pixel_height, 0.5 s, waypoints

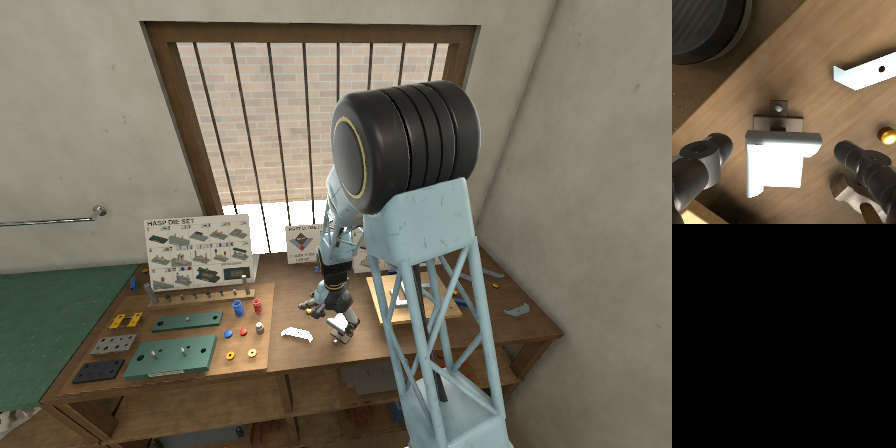R -3 734 532, 1 100 3, -79 -1 61, 89, tips 0 -57 176, 30 123 159, 0 55 178, -30 124 157. Base. Head -12 33. Camera 838, 0 55 83, 100 0 0

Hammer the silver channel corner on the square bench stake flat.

R334318111500500500501t500499500i500502499m500500500r500500500 B500500500
